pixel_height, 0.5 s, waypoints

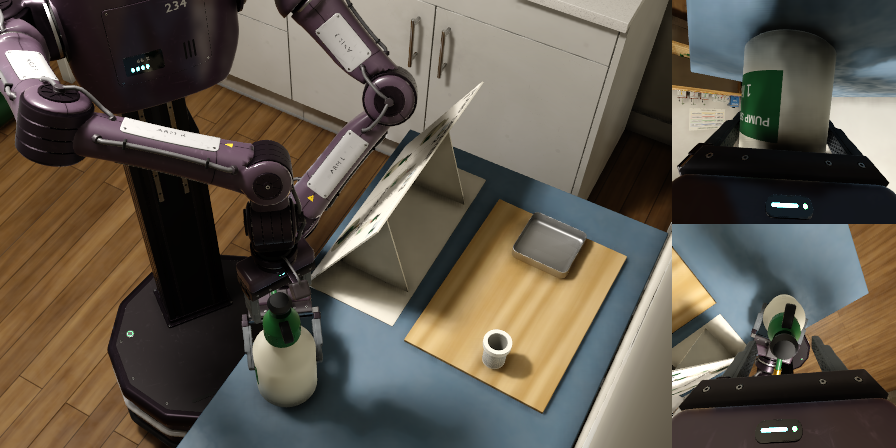R -97 1226 810, 0 100 0, -84 0 -54, 78. L -97 1398 806, 12 34 -93, 99 0 13, 106. Base. Camera 1487, -1 79 62, 100 1 0

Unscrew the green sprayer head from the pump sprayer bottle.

R279301260500633500500 L284358089500500499490 B500500500
